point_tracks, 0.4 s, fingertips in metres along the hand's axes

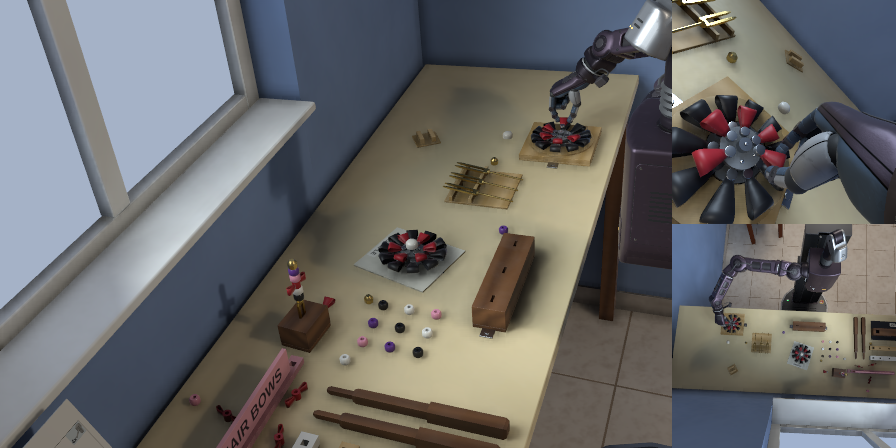R 534 -249 1981, 13 82 56, -92 -11 38, 7, tips 13 25 104, 13 52 105, 5 37 60, -8 34 53, -18 33 48. Base. Camera 1021, -13 -82 -55
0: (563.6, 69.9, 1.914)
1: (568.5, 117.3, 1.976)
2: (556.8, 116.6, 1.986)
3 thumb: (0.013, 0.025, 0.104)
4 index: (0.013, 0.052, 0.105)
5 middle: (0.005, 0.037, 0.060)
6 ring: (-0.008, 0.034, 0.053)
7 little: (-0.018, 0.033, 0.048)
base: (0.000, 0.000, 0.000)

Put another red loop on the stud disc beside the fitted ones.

0: (563.3, 71.9, 1.919)
1: (566.6, 119.1, 1.982)
2: (557.9, 118.6, 1.989)
3 thumb: (0.013, 0.029, 0.103)
4 index: (0.014, 0.049, 0.105)
6 ring: (-0.009, 0.034, 0.054)
